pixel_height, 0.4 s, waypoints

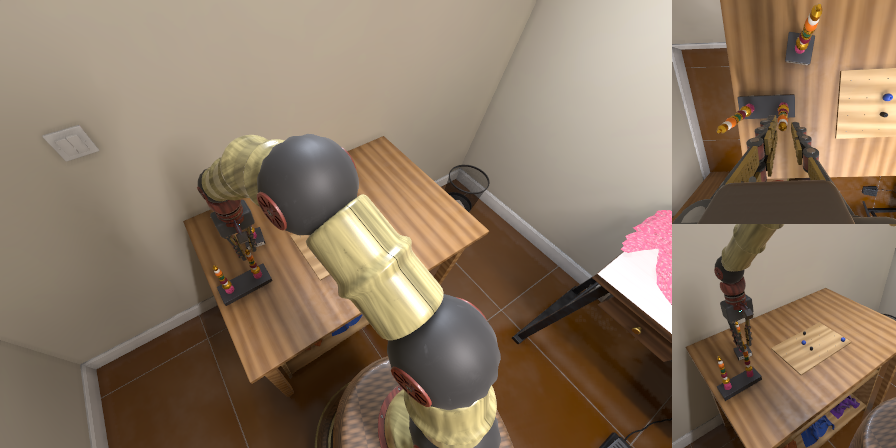R -261 776 466, 0 100 0, 84 0 54, 23. Base. Camera 977, 0 81 58, 100 0 0

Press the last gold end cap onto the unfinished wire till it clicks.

R245248200500500500500 B500500500
